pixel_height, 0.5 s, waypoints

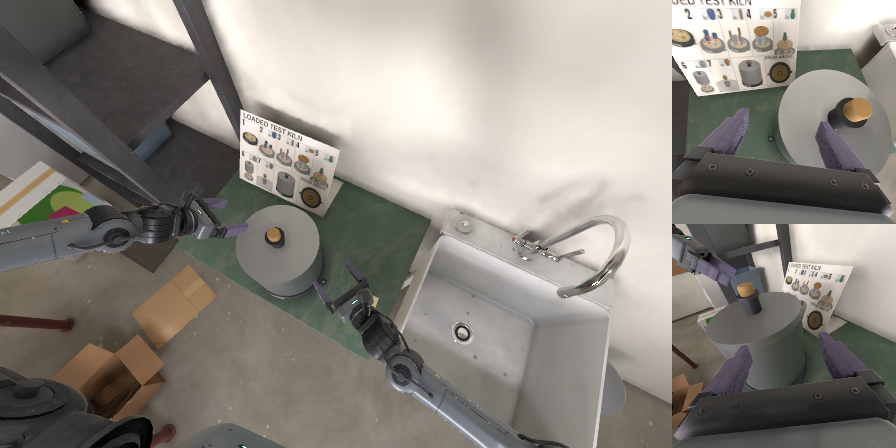R -8 743 175, -54 29 79, 82 0 57, 94. L -295 692 335, 50 74 46, 68 0 -73, 94. Base. Head 20 66. Camera 1021, 0 91 41, 100 0 0

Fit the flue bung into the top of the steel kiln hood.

done
